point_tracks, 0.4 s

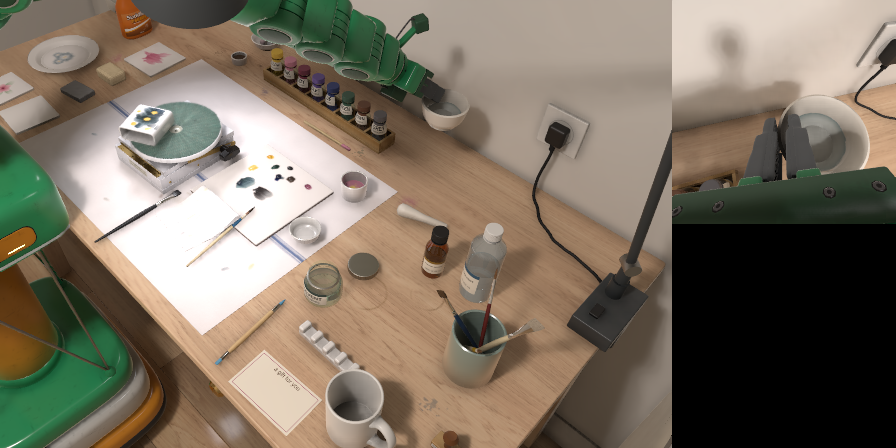R 185 -251 1146, 68 19 71, 58 46 -68, 12. Camera 1600, 2 -67 -74
0: (393.6, 68.0, 1.061)
1: (426.4, 88.7, 1.157)
2: (437.8, 93.8, 1.136)

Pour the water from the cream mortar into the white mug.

0: (350.8, 52.4, 1.010)
1: (394.5, 80.8, 1.094)
2: (400.5, 84.5, 1.079)
